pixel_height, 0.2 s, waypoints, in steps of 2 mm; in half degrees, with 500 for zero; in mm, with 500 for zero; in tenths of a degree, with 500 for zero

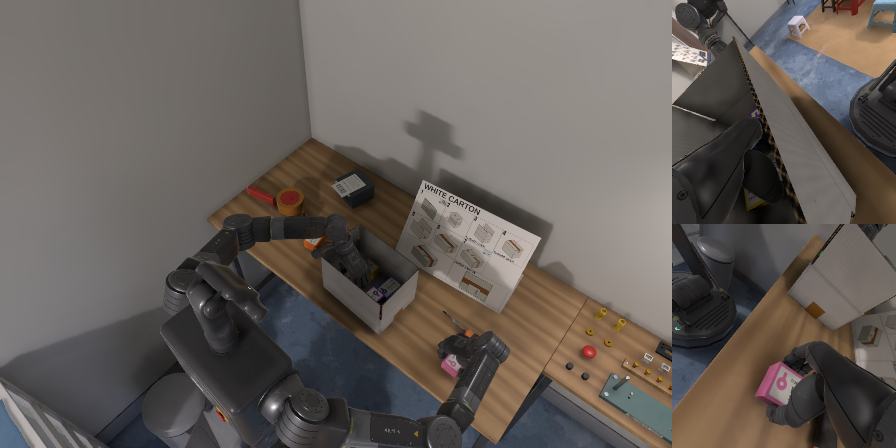R 314 1446 591, 10 99 -10, -70 14 70, 55, tips 15 11 125, 21 80 125, 4 81 125, -13 81 122, -28 78 109. L 2 1399 868, -10 99 10, -69 -14 71, 56, tips 15 -11 124, 21 -81 126, 4 -82 125, -12 -81 122, -27 -78 110. Base. Camera 2273, -3 78 62, 100 3 0

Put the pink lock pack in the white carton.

R452362413500500500483t500501500i499498500m500497500r500495500l500494500 L349279437500500500511t500506500i500494500m500495500r500493500l500489500 B500500500
